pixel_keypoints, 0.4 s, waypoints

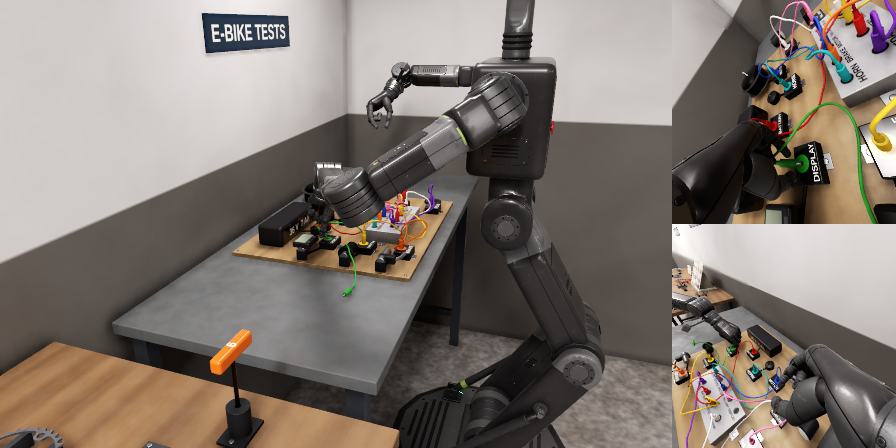R 154 -338 1763, 10 96 -24, -99 7 -14, 10, tips 15 29 124, 15 65 125, 6 43 74, -10 40 66, -21 39 59. L -39 21 1492, -17 92 35, -1 35 -94, 9, tips 14 -30 124, 21 -66 126, 6 -43 77, -10 -40 66, -21 -39 60. Base. Camera 1421, -2 -94 -35

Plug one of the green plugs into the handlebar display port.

R539304500547351500540352500t500500500i500501500m500500500r500500499l501500500 L493451500486511503486507497t502486498i501508499m500500500r500500500l500500500 B500500500
